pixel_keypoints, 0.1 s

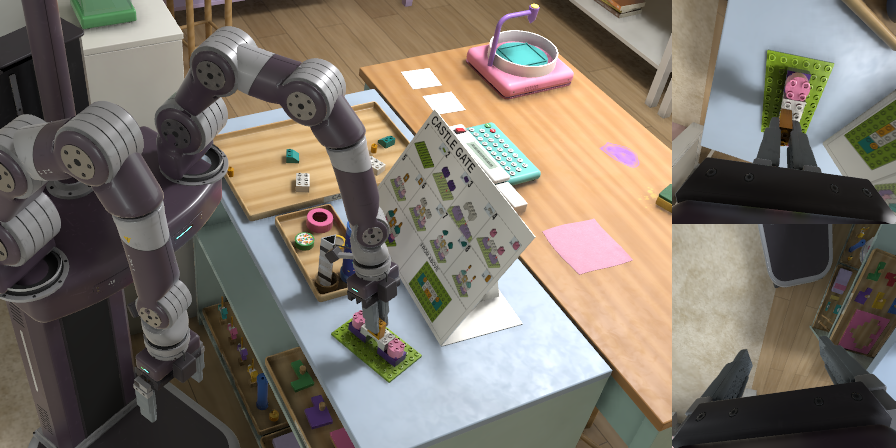R -270 278 1407, -7 73 68, 61 -50 61, 94. L 79 189 1644, 9 83 55, 71 -44 55, 15. Base. Camera 1325, 7 -73 -68

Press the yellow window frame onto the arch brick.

R333680500312781500362717500 L535570500543641498536648503 B500500500
